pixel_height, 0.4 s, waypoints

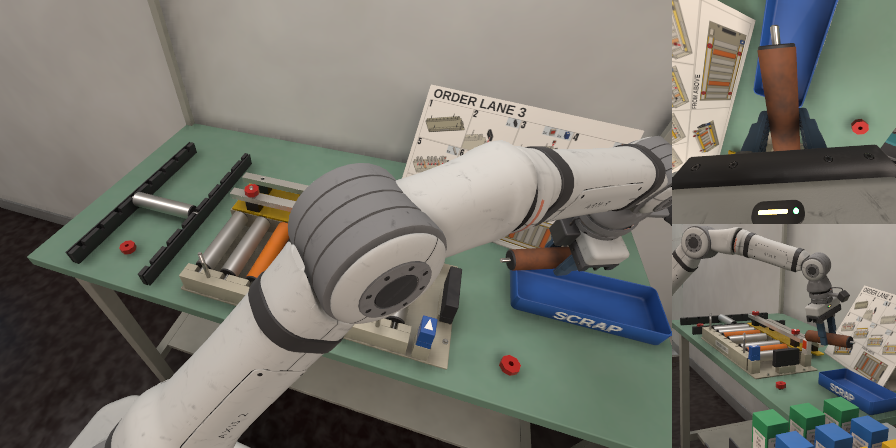R 378 467 393, 8 96 26, 3 26 -97, 35. Base. Camera 616, 1 71 71, 100 -1 0

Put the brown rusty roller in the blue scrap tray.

R606280098511536508465 B500500500
